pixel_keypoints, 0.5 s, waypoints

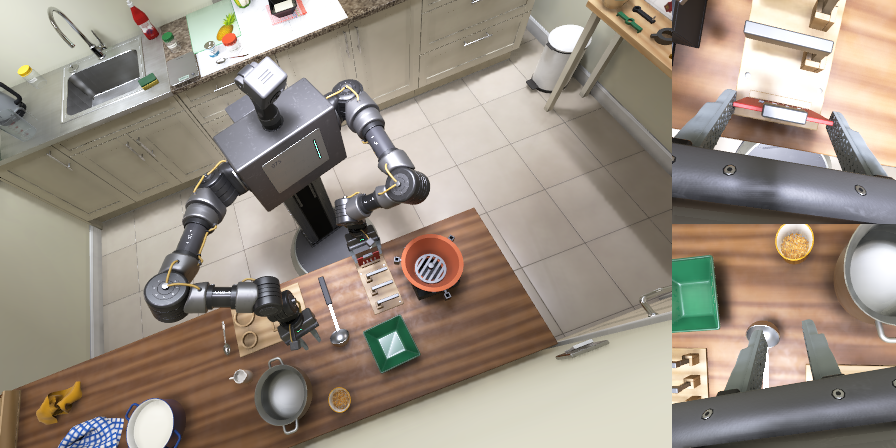R -77 370 1086, 37 69 62, -85 53 -8, 36. L 122 120 1336, 30 73 62, -93 37 2, 89. Base. Camera 1348, -18 -41 -89

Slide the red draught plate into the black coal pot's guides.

R458645500 L520504469517545470541531470 B500500500
